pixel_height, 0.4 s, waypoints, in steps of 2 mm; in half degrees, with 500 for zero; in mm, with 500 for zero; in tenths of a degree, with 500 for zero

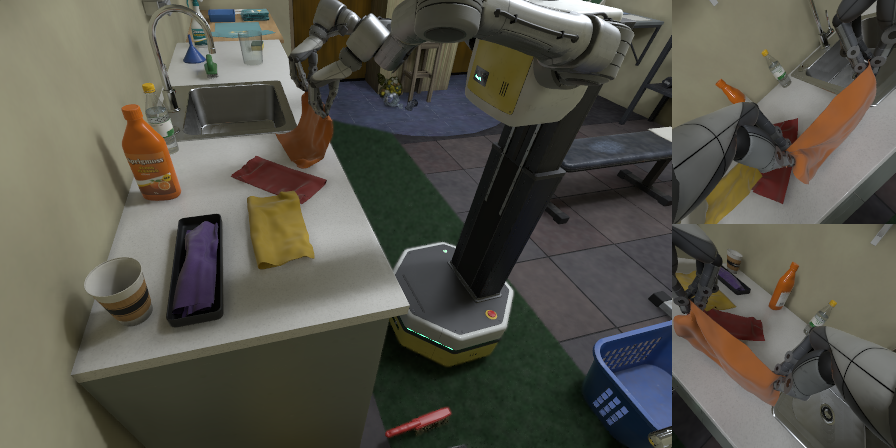R -89 416 1157, 3 99 -13, -86 -4 -51, 0, tips 17 44 135, 28 52 135, 7 54 136, -11 51 131. L -23 416 968, -2 100 0, 100 2 5, 0, tips 17 -44 136, 25 -57 136, 6 -54 135, -11 -51 131. Base. Camera 1505, 2 66 75, 100 -3 0

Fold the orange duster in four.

R314093531498501499500t502520491i493488494m499493496 L332117531500499499500t503476490i496515494m500504497r500500500 B500500500
